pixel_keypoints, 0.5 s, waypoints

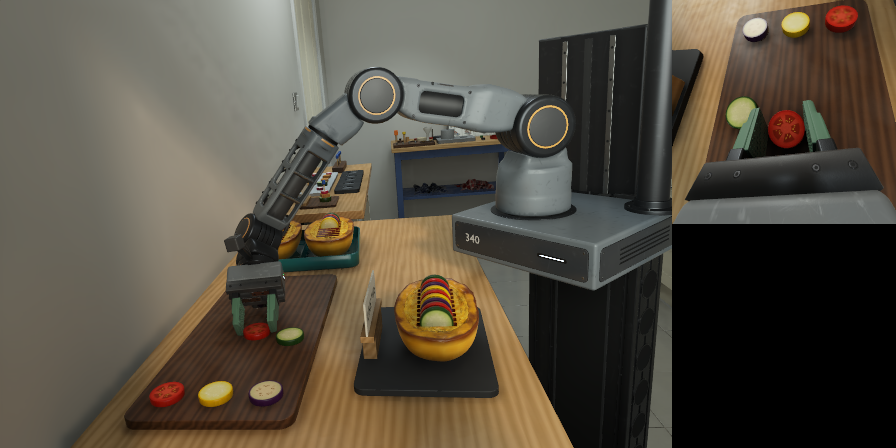R -135 164 827, 8 75 -66, -99 10 0, 45. Base. Camera 1253, -10 -96 -27

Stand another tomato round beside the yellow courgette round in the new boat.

R420543490436630498401636498 B500500500
